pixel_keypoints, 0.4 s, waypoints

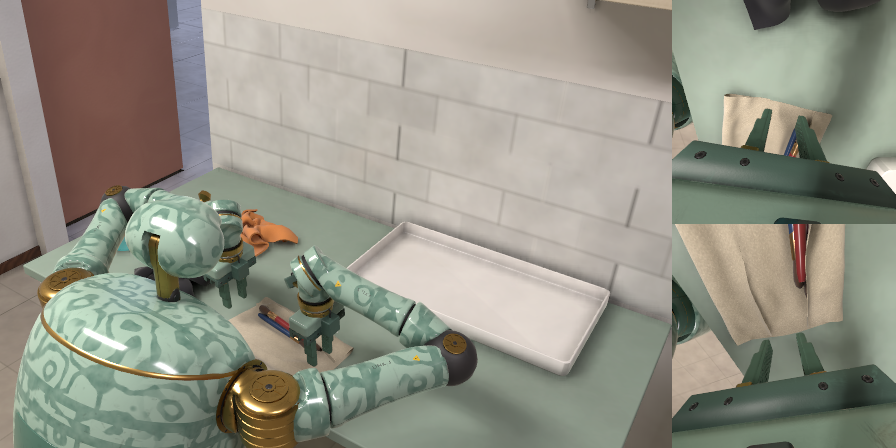R -33 259 1375, 4 83 55, 65 -44 62, 35. L -226 163 1529, 3 82 57, 66 -45 61, 34. Base. Camera 972, 2 -87 -50

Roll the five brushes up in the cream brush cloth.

R472630495463713489481693491 L385553490397613486378630484 B500500500
